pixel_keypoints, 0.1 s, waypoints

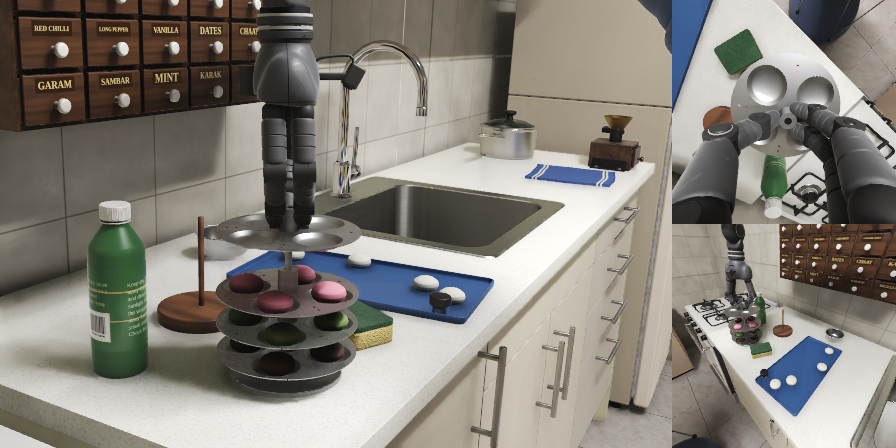R -53 -20 857, 0 98 21, 10 21 -97, 9, tips 0 -15 176, 15 17 178, -15 16 177. Camera 1307, 4 -97 -25

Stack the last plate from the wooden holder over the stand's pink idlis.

R451315500451475496452481507t500513494i500487495m500490496
